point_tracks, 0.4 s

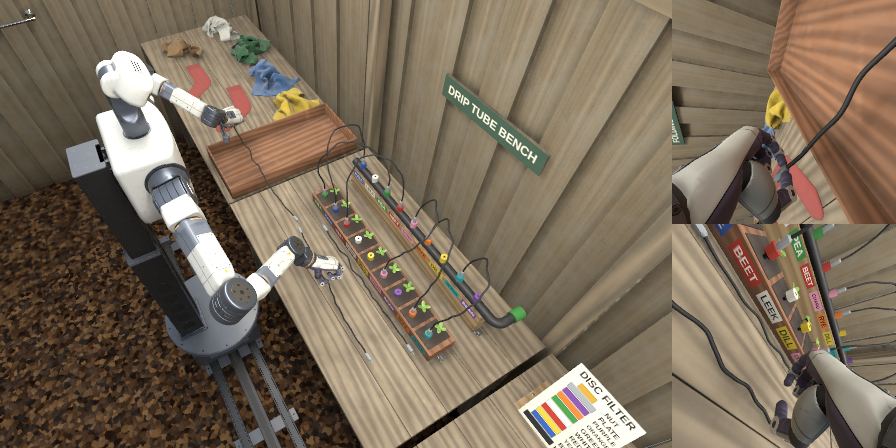R -12 205 1517, 24 86 46, 89 -39 25, 11, tips 17 29 106, 18 66 108, 6 43 74, -10 40 66, -22 39 60. L -467 -450 1951, -32 7 95, -85 42 -32, 1, tips 19 -35 106, 20 -56 108, 6 -45 62, -10 -43 56, -22 -42 50. Base. Camera 2204, -1 -60 -80
0: (323.0, 253.1, 1.462)
1: (327.7, 283.1, 1.513)
2: (335.5, 279.4, 1.521)
3: (0.017, 0.029, 0.106)
4: (0.018, 0.066, 0.108)
5: (0.006, 0.043, 0.074)
6: (-0.010, 0.040, 0.066)
7: (-0.022, 0.039, 0.060)
10: (234.4, 115.5, 1.838)
11: (229.7, 124.4, 1.948)
12: (234.0, 122.7, 1.955)
13: (0.019, -0.035, 0.106)
14: (0.020, -0.056, 0.108)
15: (0.006, -0.045, 0.062)
16: (-0.010, -0.043, 0.056)
17: (-0.022, -0.042, 0.050)
base: (0.000, 0.000, 0.000)

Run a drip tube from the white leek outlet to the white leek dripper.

0: (310.6, 232.1, 1.514)
1: (316.5, 261.6, 1.565)
2: (324.0, 257.8, 1.574)
3: (0.017, 0.028, 0.106)
7: (-0.021, 0.039, 0.060)
10: (234.4, 115.5, 1.838)
11: (229.7, 124.4, 1.948)
12: (233.9, 122.8, 1.955)
13: (0.020, -0.047, 0.100)
14: (0.021, -0.044, 0.099)
16: (-0.011, -0.043, 0.055)
